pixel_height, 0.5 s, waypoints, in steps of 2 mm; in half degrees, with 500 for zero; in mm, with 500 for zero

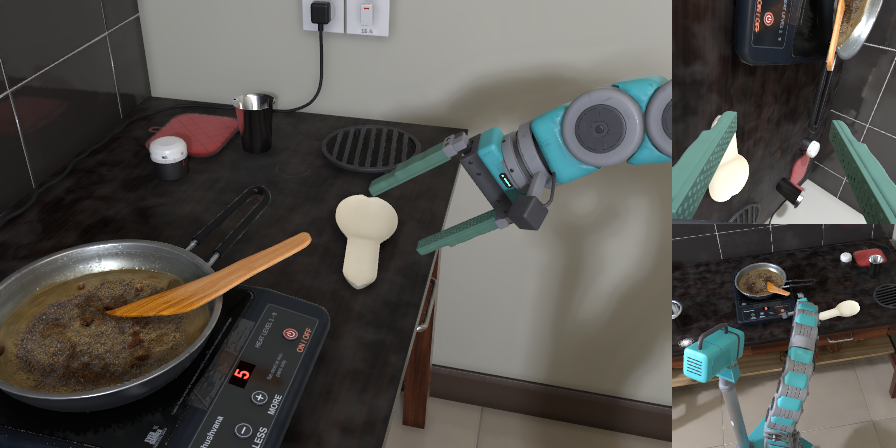R 72 422 680, -76 59 27, -60 -80 7, 80. Camera 1366, 0 54 84, 100 1 0

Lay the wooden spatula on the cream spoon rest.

R358203481393543506500
